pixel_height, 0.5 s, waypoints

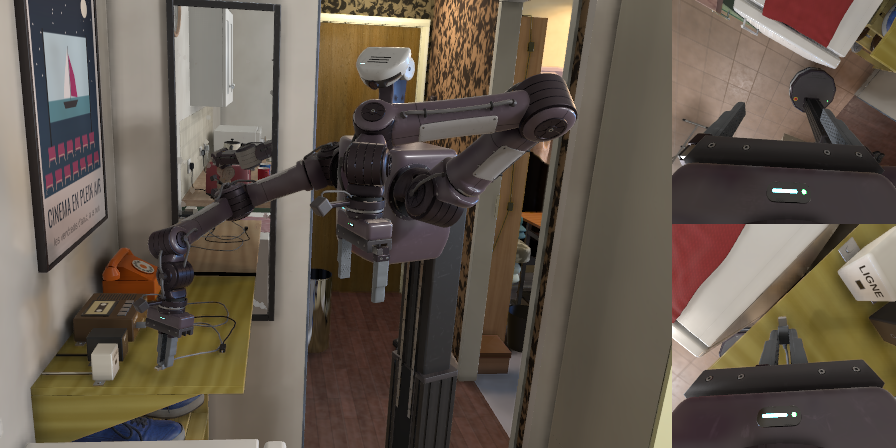R -372 687 1243, -9 98 -16, -85 0 52, 14. L 59 357 944, 0 100 0, -45 0 89, 110. Base. Camera 732, 1 26 97, 100 -5 0

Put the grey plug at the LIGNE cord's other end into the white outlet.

R143357045501575501486 L359281375 B500500500
